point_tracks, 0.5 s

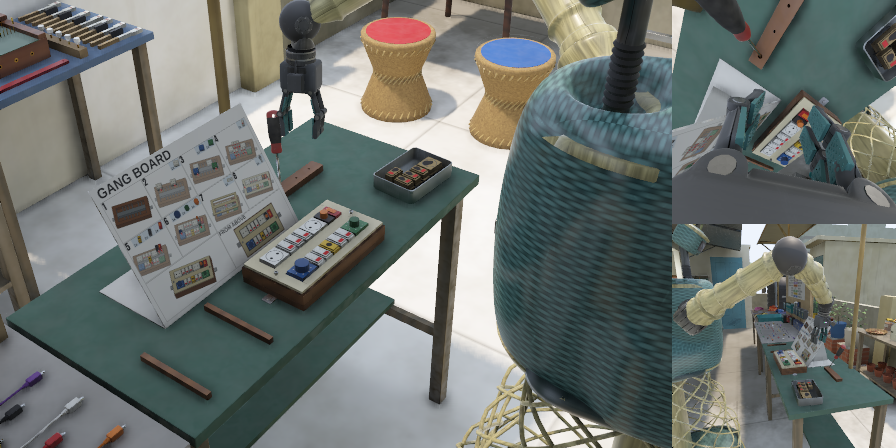R -74 -213 1822, 0 90 44, 96 12 -25, 58. Base. Camera 1905, -2 -81 -59
0: (300.2, 72.4, 1.769)
1: (284.4, 124.2, 1.832)
2: (318.4, 127.5, 1.813)
base: (0.000, 0.000, 0.000)

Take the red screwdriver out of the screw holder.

0: (278.6, 39.9, 1.856)
1: (265.2, 94.6, 1.890)
2: (299.6, 92.8, 1.888)
